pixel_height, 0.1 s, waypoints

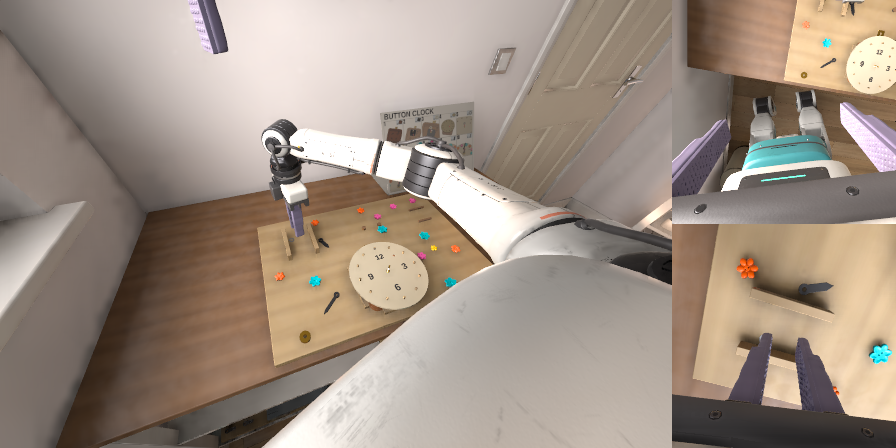R -111 454 451, 1 100 -1, 46 -1 -89, 28. L -139 11 152, 0 100 0, 80 0 60, 128. Base. Camera 541, 0 70 72, 100 0 0

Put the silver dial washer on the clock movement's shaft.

R289227069501517501500 L068033531500500500500 B500500500
